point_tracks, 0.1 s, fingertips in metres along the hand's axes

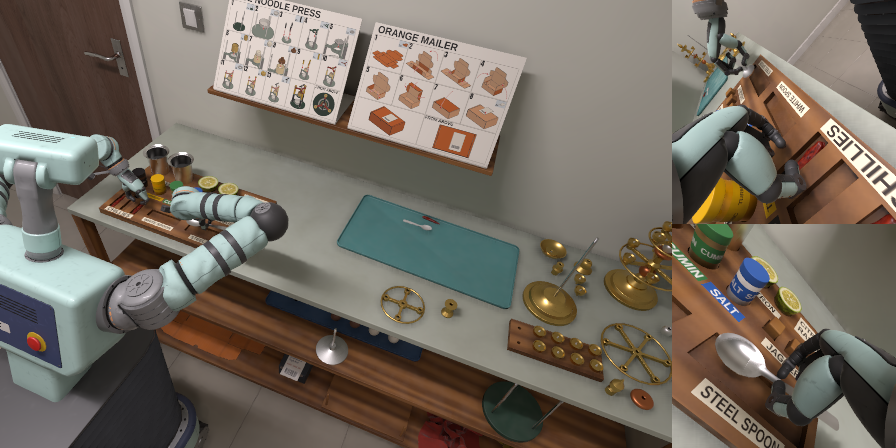R -393 4 1360, -9 71 70, 36 -64 68, 0, tips 14 28 91, 16 44 92, 5 38 54. L -648 -70 1435, -9 71 70, -93 -32 20, 11, tips 15 -23 91, 15 -55 92, 5 -37 59. Base. Camera 1056, 9 -71 -70
0: (204.3, 195.3, 1.276)
1: (207.2, 226.3, 1.353)
2: (210.8, 222.1, 1.367)
3 thumb: (0.014, 0.028, 0.091)
4 index: (0.016, 0.044, 0.092)
5 middle: (0.005, 0.038, 0.054)
10: (129.1, 173.1, 1.351)
11: (134.0, 200.4, 1.438)
12: (141.8, 203.3, 1.432)
13 thumb: (0.015, -0.023, 0.091)
14 index: (0.015, -0.055, 0.092)
15 middle: (0.005, -0.037, 0.059)
base: (0.000, 0.000, 0.000)

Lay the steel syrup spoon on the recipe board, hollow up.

0: (204.3, 195.3, 1.275)
1: (207.2, 226.2, 1.353)
2: (210.7, 222.2, 1.366)
3 thumb: (0.015, 0.033, 0.089)
4 index: (0.017, 0.040, 0.089)
5 middle: (0.005, 0.038, 0.055)
10: (131.5, 164.3, 1.333)
11: (135.6, 193.0, 1.418)
12: (144.5, 194.7, 1.417)
13 thumb: (0.015, -0.024, 0.091)
14 index: (0.014, -0.056, 0.092)
15 middle: (0.005, -0.037, 0.061)
